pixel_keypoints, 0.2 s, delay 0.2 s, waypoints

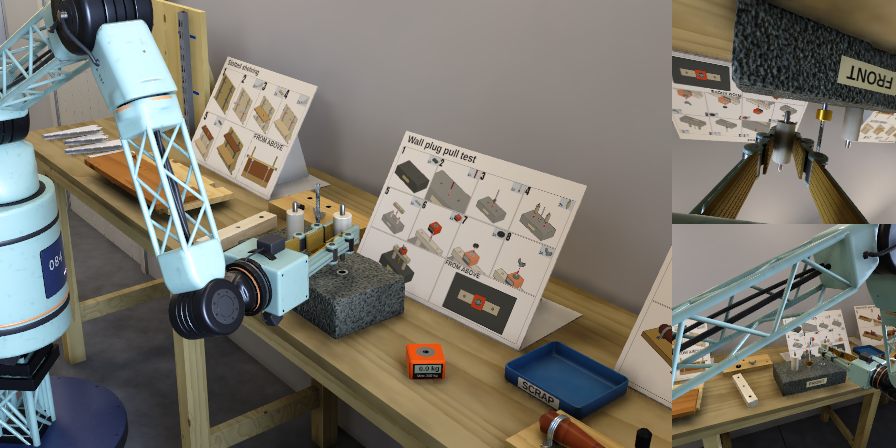R 6 19 1514, 59 -32 74, -81 -24 54, 32. Base. Camera 766, 1 -92 -39

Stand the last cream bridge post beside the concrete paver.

R459558505506526509498522498 B500500500
